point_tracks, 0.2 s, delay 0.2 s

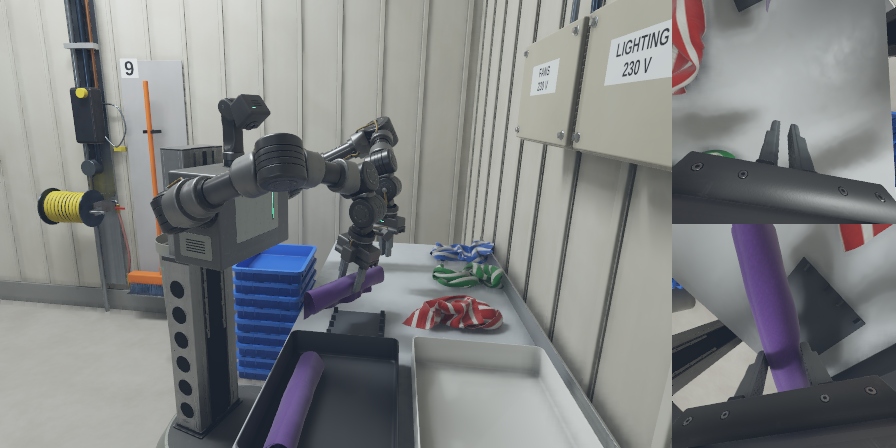R 35 152 1128, -20 89 41, 71 42 -57, 44. L 158 90 1375, -2 97 25, -73 -18 65, 13. Base. Camera 558, 1 -97 -25
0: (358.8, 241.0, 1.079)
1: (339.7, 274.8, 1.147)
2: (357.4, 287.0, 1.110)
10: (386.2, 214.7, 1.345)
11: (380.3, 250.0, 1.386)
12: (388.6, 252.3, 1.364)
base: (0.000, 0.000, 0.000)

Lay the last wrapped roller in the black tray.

0: (358.8, 240.7, 1.079)
1: (340.5, 274.9, 1.145)
2: (356.5, 286.1, 1.112)
10: (386.1, 214.7, 1.345)
11: (380.3, 249.9, 1.386)
12: (388.5, 252.2, 1.365)
base: (0.000, 0.000, 0.034)
